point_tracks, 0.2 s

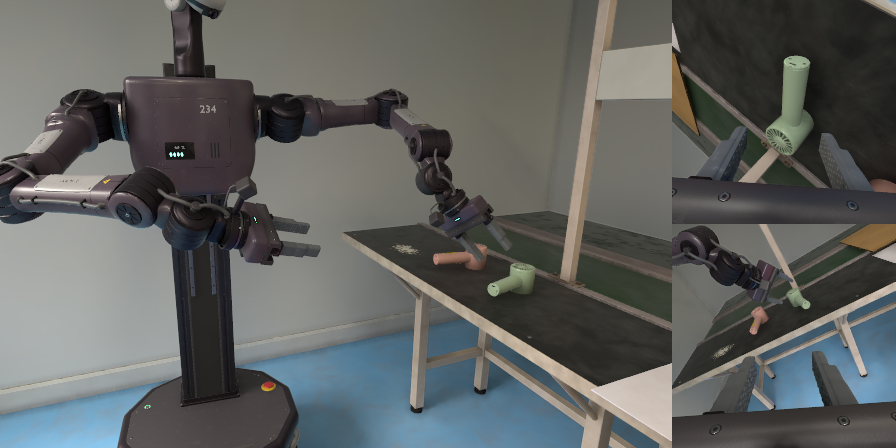R -51 27 805, 85 14 51, 34 60 -72, 53. L 351 59 1017, 64 77 4, -49 37 79, 70. Camera 406, 1 -97 -25
0: (241.8, 229.4, 0.744)
1: (300.3, 225.5, 0.832)
2: (312.3, 251.4, 0.779)
10: (457.4, 208.1, 1.012)
11: (476.4, 255.4, 1.052)
12: (506.8, 242.4, 0.981)

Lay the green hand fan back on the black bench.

done
